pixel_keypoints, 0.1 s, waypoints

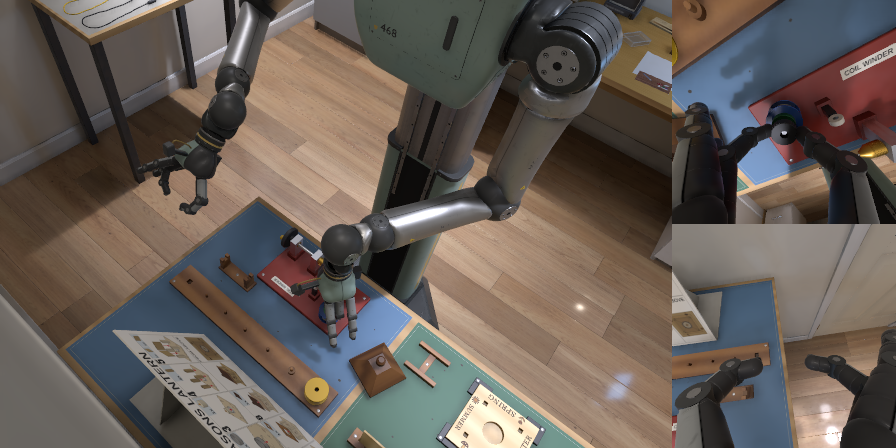R -353 -48 1070, -56 80 23, -71 -60 37, 43, tips 0 -31 129, 23 102 129, 0 29 130, -23 102 129. L -11 179 1096, -9 60 79, -31 -78 55, 23, tips 0 21 144, 23 -88 141, 0 -19 146, -23 -81 144. Base. Camera 1847, 9 -60 -79

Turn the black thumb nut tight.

R364397499347480499328452501t500500500i500500500m500501500r500500500 L499576500495609497493625503t500475488i500499499m500538479r500502501 B500499500
